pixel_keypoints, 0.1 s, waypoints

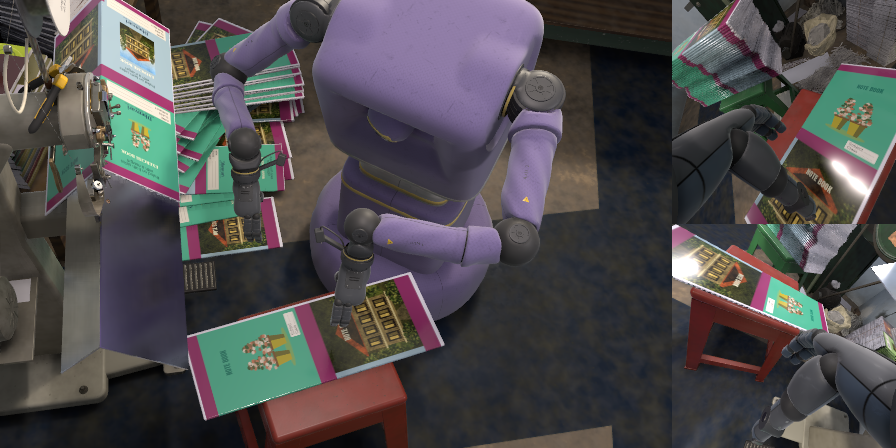R -185 -14 1797, 4 42 91, -8 91 -41, 83, tips 17 -11 104, 26 92 107, 7 92 107. L 8 155 1591, -11 34 93, 6 -94 35, 83, tips 17 11 104, 26 -92 107, 7 -92 107. Camera 2089, 6 -56 -82

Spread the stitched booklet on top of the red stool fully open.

R440504497439509497443567495 L512663518497637513506708522
